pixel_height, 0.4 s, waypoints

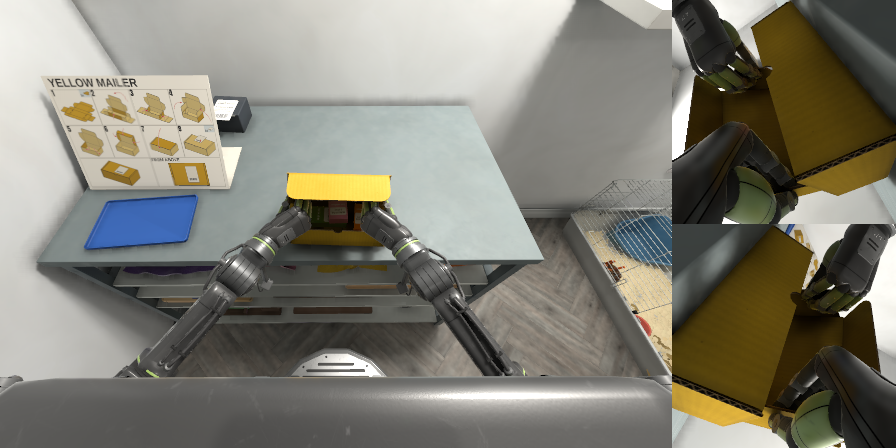R 105 491 393, 15 10 98, -98 -13 17, 0, tips 15 35 123, 17 48 124, 3 49 124, -12 58 120, -27 54 108. L -101 497 399, -9 11 99, -99 13 -11, 0, tips 12 -35 124, 18 -47 124, 4 -51 124, -12 -55 120, -28 -59 109. Base. Head 0 56. Camera 605, 0 83 55, 100 0 0

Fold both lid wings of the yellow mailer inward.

R378200114500500500500t502519493i502488494m501495498r500500500l500500500 L293200106500500500528t502518500i499474500m500482501r500486501l500485501 B500500500
